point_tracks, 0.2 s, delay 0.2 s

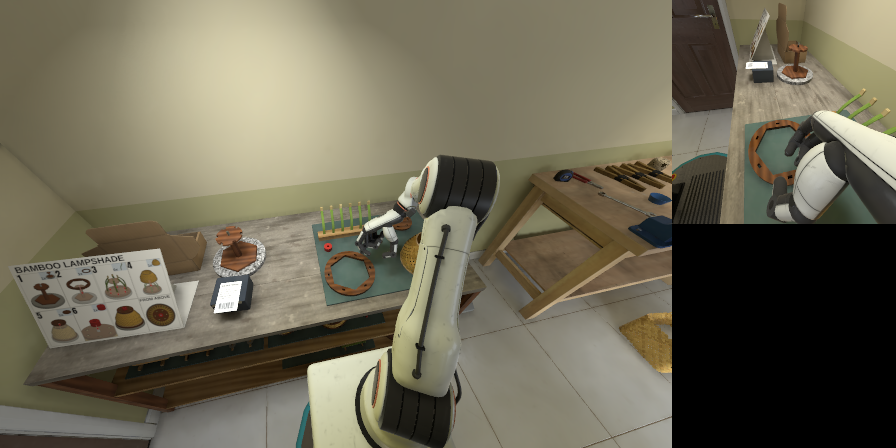R 155 128 859, 2 96 27, -93 -8 36, 24, tips 24 34 155, 24 98 157, 9 62 106, -14 57 94, -30 55 85. Base. Camera 826, 0 -71 -71
0: (376.3, 226.3, 0.826)
1: (381.1, 257.2, 0.851)
2: (369.6, 255.6, 0.867)
3: (0.024, 0.034, 0.155)
4: (0.024, 0.098, 0.157)
5: (0.009, 0.062, 0.106)
6: (-0.014, 0.057, 0.094)
7: (-0.030, 0.055, 0.085)
base: (0.000, 0.000, 0.000)

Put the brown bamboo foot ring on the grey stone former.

0: (372.8, 237.6, 0.855)
1: (376.5, 265.0, 0.897)
2: (365.3, 264.8, 0.898)
3: (0.024, 0.034, 0.154)
4: (0.024, 0.099, 0.157)
6: (-0.014, 0.058, 0.094)
